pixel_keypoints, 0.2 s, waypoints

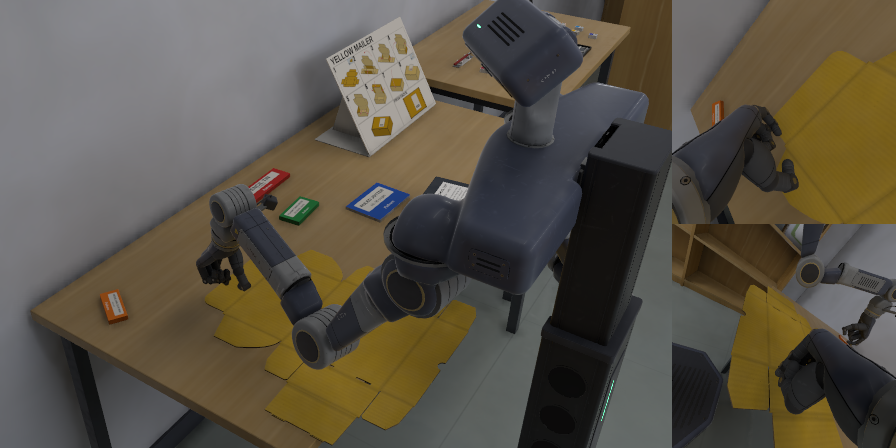R 228 154 1552, -22 89 39, -74 10 -67, 0, tips 21 44 80, 18 47 124, 6 44 75, -10 40 66, -22 39 60. L -210 135 1532, 23 91 35, 68 11 -73, 24, tips 16 -20 107, 16 -74 107, 6 -43 74, -10 -40 66, -21 -39 60. Base. Camera 1040, 1 -82 -57

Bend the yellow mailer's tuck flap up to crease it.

R629551485616627482611630480t500500500i500500499m500500501r500500500l500499501 L375508525399586523385580526t500501500i500499500m500500501r500500500l500500500 B500499500
